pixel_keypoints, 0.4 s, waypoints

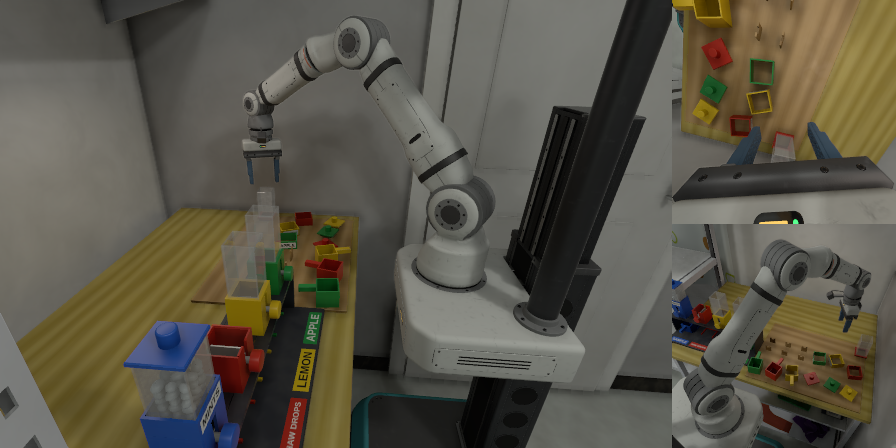R -223 -140 1081, -2 91 42, -95 11 -28, 66. Base. Camera 549, 2 -90 -43

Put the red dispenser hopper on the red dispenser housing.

R426385623441436606417435631
